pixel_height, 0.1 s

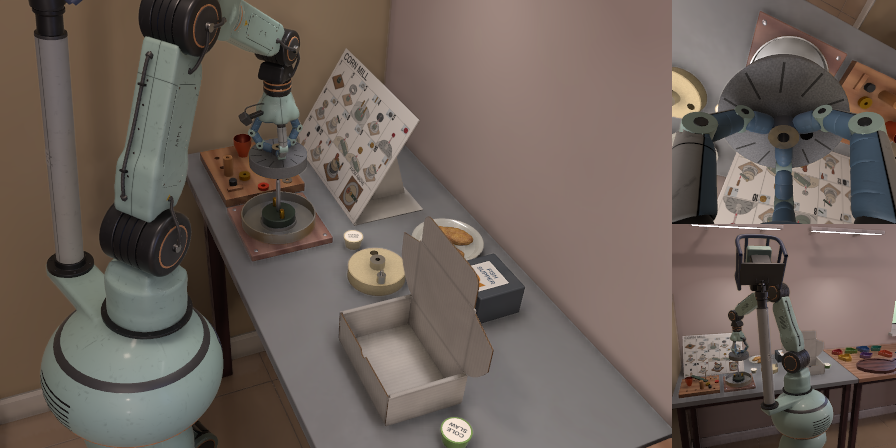R -100 864 1406, 0 100 -2, -26 2 96, 21, tips 0 -19 132, 16 9 133, -16 9 132. Base. Camera 1082, 2 60 80, 100 -3 0

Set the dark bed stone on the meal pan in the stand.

R276154206501499500485t500517487i476487478m523488479
